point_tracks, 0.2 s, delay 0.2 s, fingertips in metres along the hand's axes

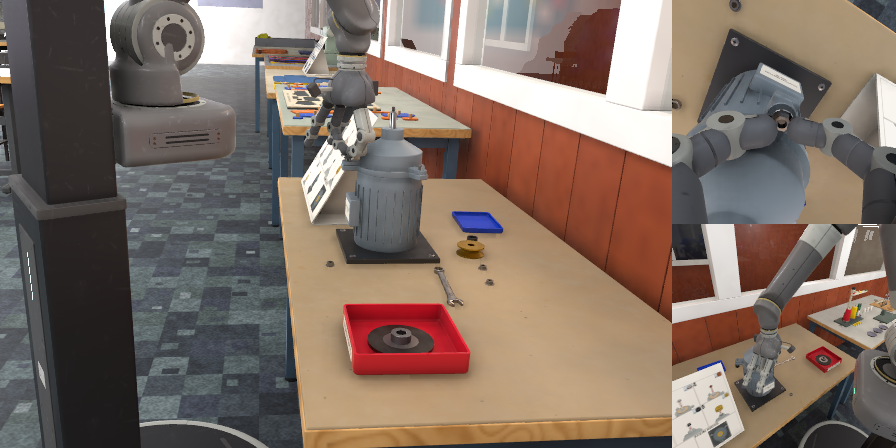R 25 -149 1368, -4 95 31, -52 -28 81, 7, tips 0 -17 159, 30 118 163, 0 13 161, -30 119 162. Base. Camera 488, 4 -95 -31
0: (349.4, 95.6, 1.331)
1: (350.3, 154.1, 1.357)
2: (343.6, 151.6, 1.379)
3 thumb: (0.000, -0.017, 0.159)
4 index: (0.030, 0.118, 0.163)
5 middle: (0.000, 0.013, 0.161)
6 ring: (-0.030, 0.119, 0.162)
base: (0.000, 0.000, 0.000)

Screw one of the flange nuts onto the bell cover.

0: (349.3, 96.1, 1.330)
1: (347.2, 154.3, 1.358)
2: (346.8, 152.4, 1.377)
3 thumb: (0.000, -0.011, 0.155)
4 index: (0.030, 0.106, 0.170)
5 middle: (0.000, 0.002, 0.155)
6 ring: (-0.030, 0.111, 0.168)
